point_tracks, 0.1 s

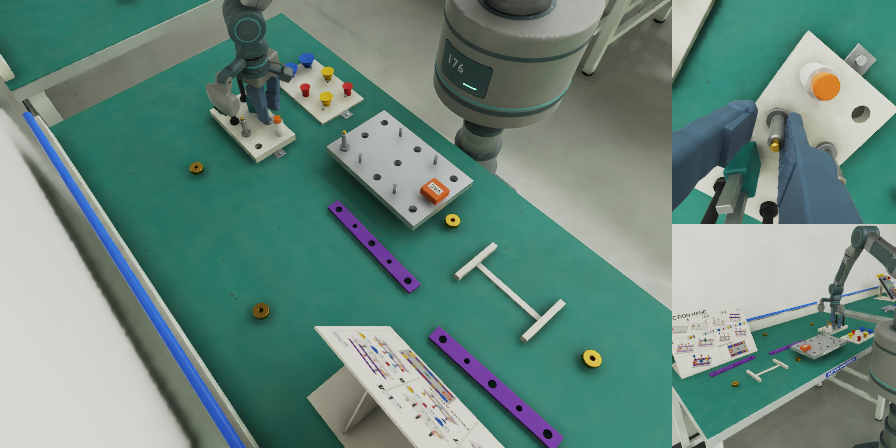R -169 -257 1109, 3 55 84, -51 73 -46, 25. Base. Camera 1652, -3 -54 -84
0: (254.7, 72.4, 1.008)
1: (268.9, 108.0, 1.119)
2: (257.9, 119.7, 1.099)
base: (0.000, 0.000, 0.000)

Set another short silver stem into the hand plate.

0: (254.5, 72.6, 1.009)
1: (265.7, 111.4, 1.114)
2: (260.8, 116.6, 1.105)
